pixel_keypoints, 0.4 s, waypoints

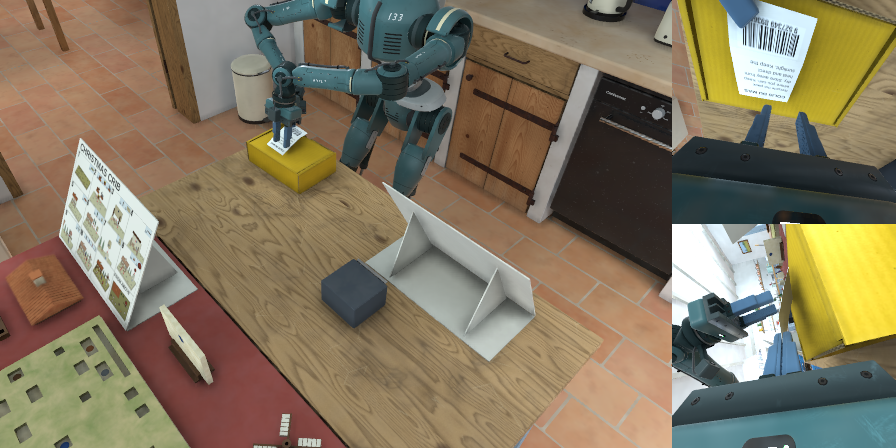R -140 -320 1640, 5 75 -66, -2 66 75, 0. L -166 -255 1550, -11 79 60, 72 48 -50, 35. Base. Camera 1816, 0 -72 -69

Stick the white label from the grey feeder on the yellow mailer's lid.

R456325506 L442328526446386525434375525 B500500500
